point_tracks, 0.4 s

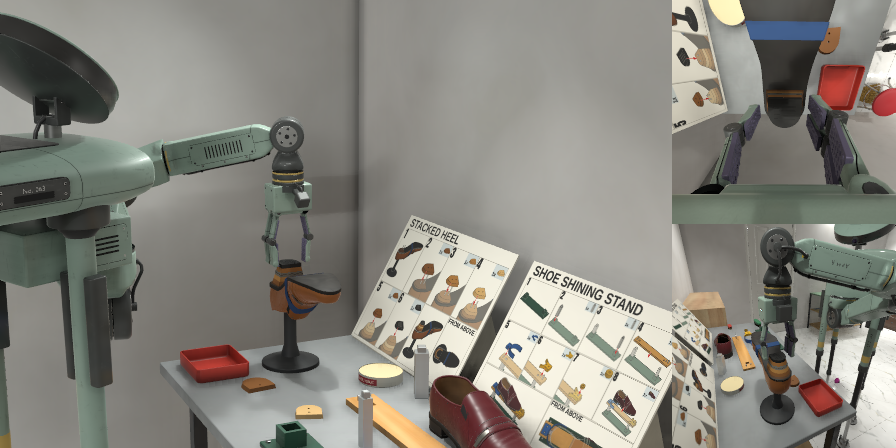R -95 63 2131, 0 98 21, -91 9 -41, 60. Camera 731, 0 -98 -21
0: (287.2, 195.8, 2.106)
1: (306.2, 251.9, 2.147)
2: (269.6, 256.0, 2.114)

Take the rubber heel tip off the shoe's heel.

0: (287.2, 197.2, 2.106)
1: (297.2, 254.3, 2.139)
2: (278.9, 256.4, 2.123)
